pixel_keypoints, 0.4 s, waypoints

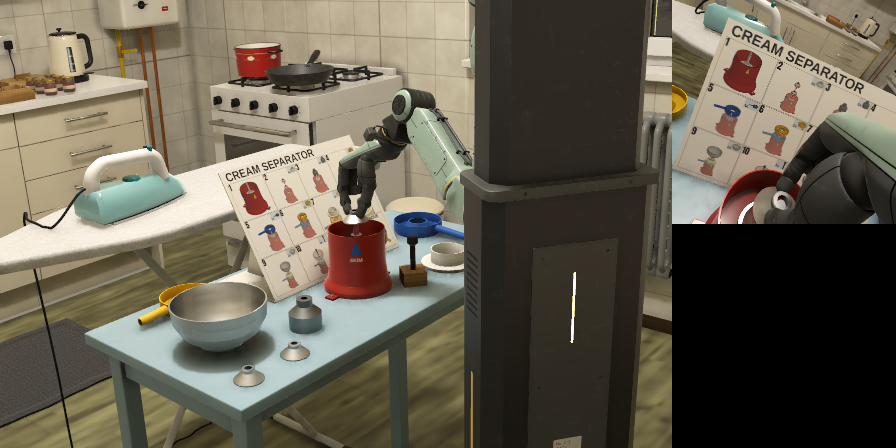R 39 -33 1796, -10 98 20, -62 -22 76, 8, tips 19 37 148, 21 76 150, 8 52 79, -13 50 71. Base. Camera 723, -5 -95 -32

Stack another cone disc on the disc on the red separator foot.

R524419507521502509515499505t500504499i500496499m500500500r500500499 B500500500
